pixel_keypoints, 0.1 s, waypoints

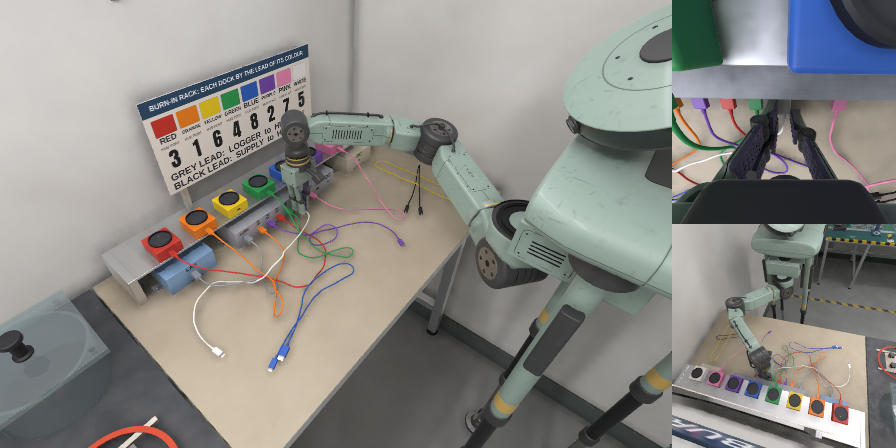R -98 -55 1093, 1 74 67, 64 -52 57, 15. Base. Camera 1582, -1 -74 -67

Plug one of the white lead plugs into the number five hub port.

R460418502460473505466466500 B500500500
